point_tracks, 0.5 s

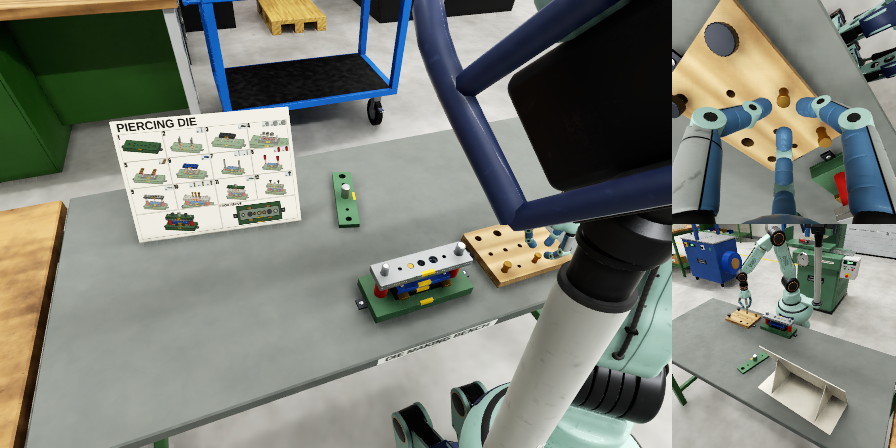R 497 52 902, -3 68 73, -79 43 -44, 28, tips 0 -22 147, 19 11 147, -19 11 146. Base. Camera 759, 3 -69 -73
0: (567.2, 209.3, 0.814)
1: (548.3, 240.5, 0.912)
2: (537.4, 249.6, 0.891)
3: (0.000, -0.022, 0.147)
4: (0.019, 0.011, 0.147)
5: (-0.019, 0.011, 0.146)
base: (0.000, 0.000, 0.000)

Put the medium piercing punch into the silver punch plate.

0: (563.4, 216.1, 0.828)
1: (544.9, 246.0, 0.926)
2: (534.6, 254.6, 0.906)
3: (0.000, -0.020, 0.146)
4: (0.017, 0.010, 0.146)
5: (-0.017, 0.010, 0.145)
